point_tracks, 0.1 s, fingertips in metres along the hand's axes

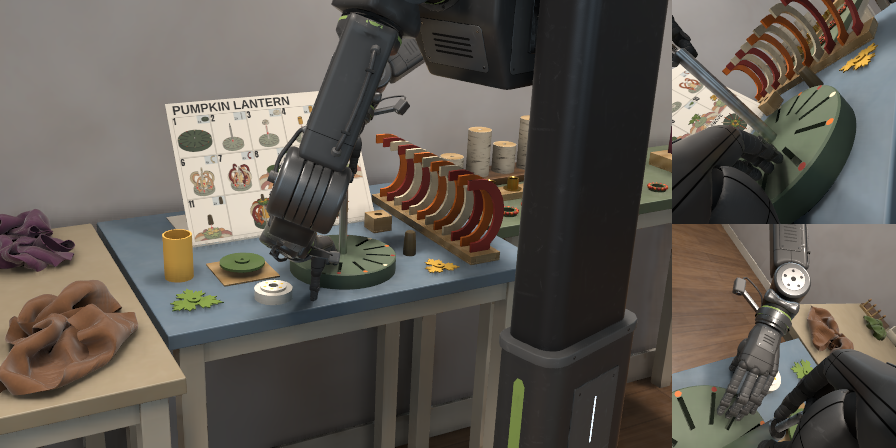R 15 -84 1642, 0 94 34, -64 26 -73, 9, tips 13 24 105, 13 55 106, 5 37 61, -8 35 53, -19 34 47. L -23 97 1597, 8 80 60, -32 59 -74, 81, tips 13 11 103, 18 -90 104, 4 -90 105, -11 -90 102, -24 -88 86. Base. Camera 1472, 1 -94 -35
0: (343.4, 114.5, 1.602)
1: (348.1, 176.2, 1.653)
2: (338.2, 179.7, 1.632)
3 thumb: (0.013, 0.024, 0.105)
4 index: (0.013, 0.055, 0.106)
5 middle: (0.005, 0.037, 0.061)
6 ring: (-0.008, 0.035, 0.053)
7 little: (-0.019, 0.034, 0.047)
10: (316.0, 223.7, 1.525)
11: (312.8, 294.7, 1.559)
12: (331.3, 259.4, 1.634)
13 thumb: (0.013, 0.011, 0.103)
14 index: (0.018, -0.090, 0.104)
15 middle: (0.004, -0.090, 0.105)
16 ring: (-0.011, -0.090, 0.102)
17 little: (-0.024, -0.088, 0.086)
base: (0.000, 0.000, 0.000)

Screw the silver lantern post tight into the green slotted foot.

0: (343.1, 114.6, 1.603)
1: (347.9, 176.3, 1.654)
2: (338.0, 179.8, 1.632)
3 thumb: (0.003, 0.025, 0.105)
4 index: (0.022, 0.054, 0.106)
7 little: (-0.018, 0.034, 0.047)
10: (316.2, 227.3, 1.530)
11: (313.5, 297.4, 1.563)
12: (330.7, 266.1, 1.634)
13 thumb: (0.013, 0.010, 0.104)
14 index: (0.017, -0.090, 0.104)
15 middle: (0.003, -0.075, 0.107)
